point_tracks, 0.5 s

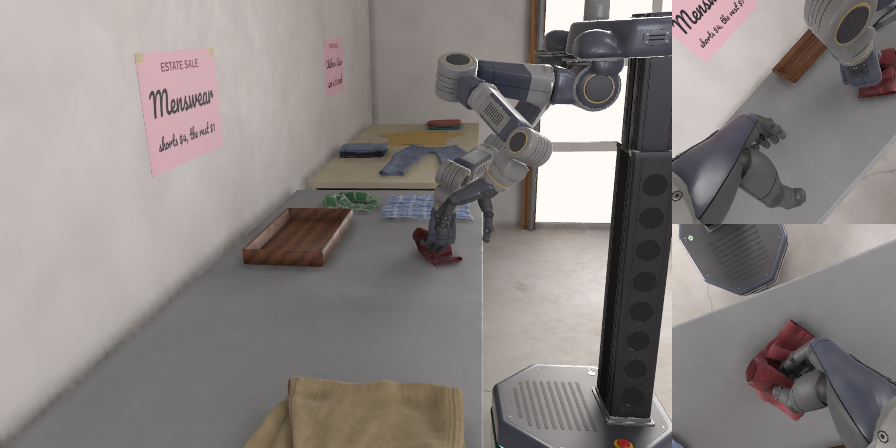R 270 34 1662, -25 21 95, 19 97 -16, 7, tips 16 38 124, 21 59 125, 4 59 125, -12 55 122, -27 56 109. L 282 19 1318, -2 94 34, 87 19 -46, 76, tips 15 -1 124, 21 -93 126, 4 -92 125, -13 -92 122, -27 -91 109. Base. Camera 1357, -5 -95 -30
0: (452.3, 226.7, 1.548)
1: (432.2, 230.8, 1.664)
2: (434.3, 240.2, 1.660)
3: (0.016, 0.038, 0.124)
4: (0.021, 0.059, 0.125)
5: (0.004, 0.059, 0.125)
6: (-0.012, 0.055, 0.122)
7: (-0.027, 0.056, 0.109)
10: (469.9, 178.4, 1.278)
11: (486.2, 235.9, 1.296)
12: (443.5, 227.4, 1.341)
13: (0.015, -0.001, 0.124)
14: (0.021, -0.093, 0.126)
15: (0.004, -0.092, 0.125)
16: (-0.013, -0.092, 0.122)
17: (-0.027, -0.091, 0.109)
base: (0.000, 0.000, 0.000)

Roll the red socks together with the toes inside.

0: (453.8, 231.0, 1.546)
1: (433.1, 233.8, 1.661)
2: (434.6, 241.1, 1.659)
3: (0.016, 0.050, 0.120)
4: (0.021, 0.051, 0.123)
5: (0.004, 0.055, 0.124)
6: (-0.013, 0.053, 0.122)
7: (-0.027, 0.055, 0.109)
10: (469.9, 178.3, 1.278)
11: (486.2, 235.9, 1.296)
12: (443.6, 227.3, 1.341)
15: (0.004, -0.093, 0.125)
16: (-0.013, -0.093, 0.122)
17: (-0.028, -0.094, 0.107)
